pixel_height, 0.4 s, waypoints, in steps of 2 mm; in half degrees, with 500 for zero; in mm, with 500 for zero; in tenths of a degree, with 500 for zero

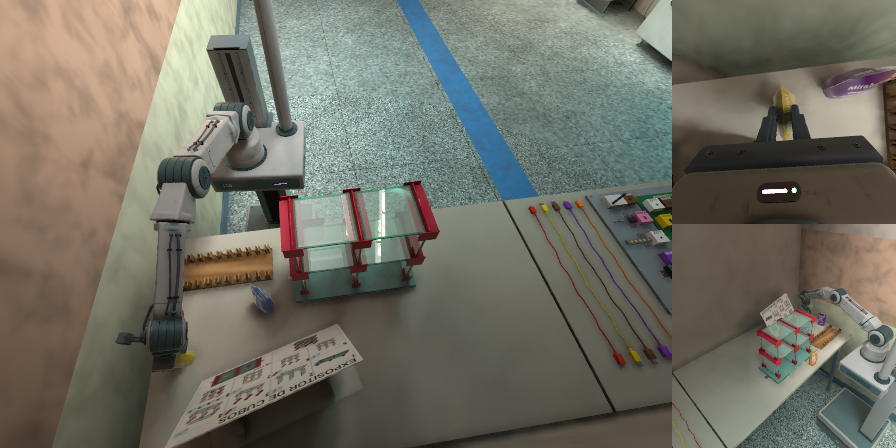R -463 873 131, -42 91 -5, -10 1 99, 19. Base. Camera 1825, -1 85 53, 100 1 0

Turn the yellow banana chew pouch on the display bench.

R166353477500443500498 B500500500
